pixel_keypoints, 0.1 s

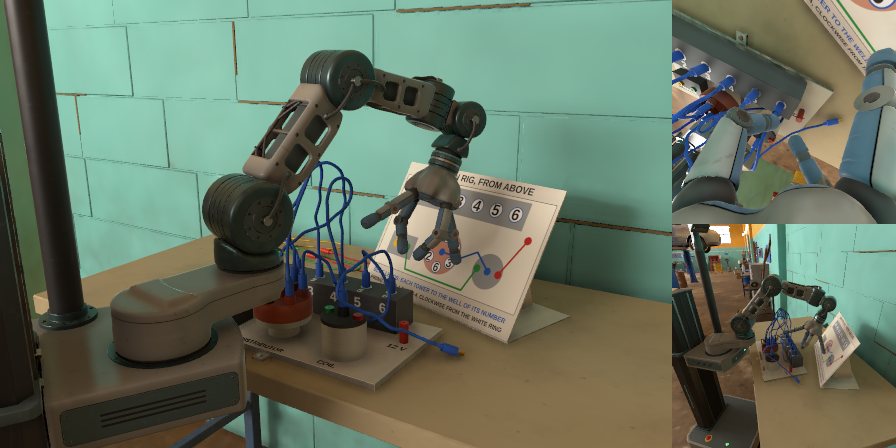R 143 46 1232, -36 93 -1, 55 21 -81, 24, tips 0 -21 157, 122 0 140, 0 22 157, -122 0 140. Base. Camera 529, -2 -96 -27

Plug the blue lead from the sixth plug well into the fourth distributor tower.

R608424474583513485601522480t500500500i501500499m500501500r499500499 B500500500
